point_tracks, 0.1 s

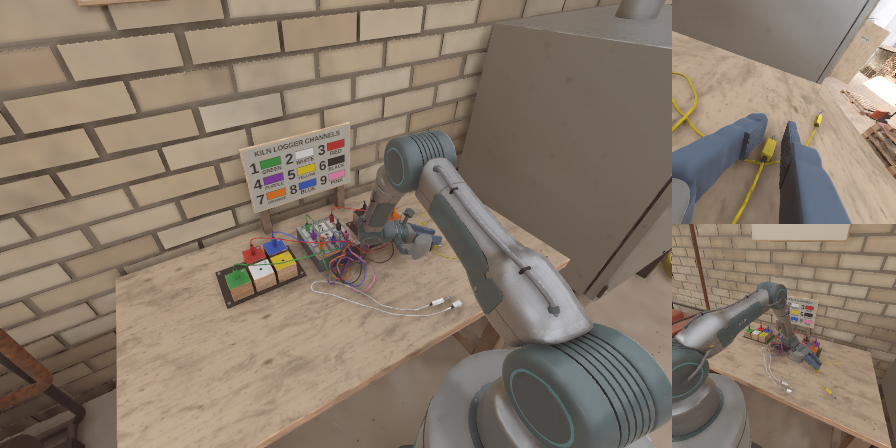R 330 51 1041, 92 14 37, 25 52 -82, 22. Base. Camera 760, -3 -77 -64
0: (404.9, 234.0, 0.997)
1: (432.2, 235.1, 1.058)
2: (438.8, 242.3, 1.024)
base: (0.000, 0.000, 0.000)

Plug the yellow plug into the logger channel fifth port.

0: (404.6, 238.2, 1.006)
1: (431.5, 238.9, 1.069)
2: (438.1, 246.1, 1.034)
